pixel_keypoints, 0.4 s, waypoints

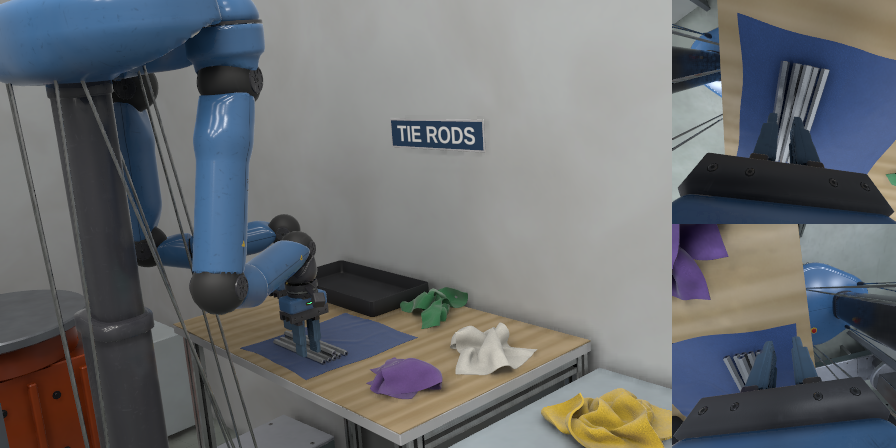R -60 269 1693, 10 97 21, -80 20 -56, 25. L -99 232 1843, 9 97 22, 79 -20 58, 20. Base. Camera 1544, -9 -97 -22

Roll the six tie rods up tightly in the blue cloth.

R458613511473685512453696510 L419580509432648510415656508 B500500500
